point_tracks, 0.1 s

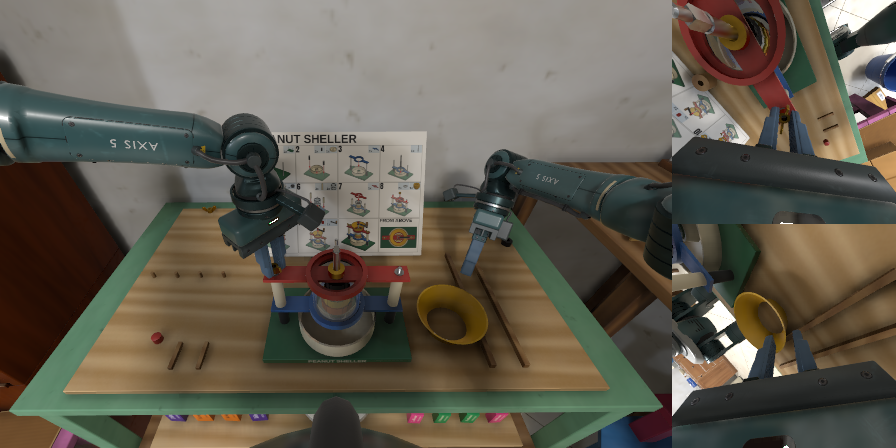R 271 90 595, -28 94 18, 43 -4 90, 25. L -103 68 477, 0 77 64, -66 48 -57, 15. Base. Head 0 40. Camera 549, 0 -77 -64
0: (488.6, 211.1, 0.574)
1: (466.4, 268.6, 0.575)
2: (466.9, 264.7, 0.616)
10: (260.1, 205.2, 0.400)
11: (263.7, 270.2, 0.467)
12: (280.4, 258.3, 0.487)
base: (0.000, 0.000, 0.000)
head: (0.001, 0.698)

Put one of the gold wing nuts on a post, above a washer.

0: (488.4, 211.1, 0.574)
1: (466.2, 268.6, 0.576)
2: (466.8, 264.7, 0.616)
10: (260.1, 205.7, 0.400)
11: (257.4, 275.2, 0.460)
12: (286.0, 254.6, 0.494)
head: (0.002, 0.699)
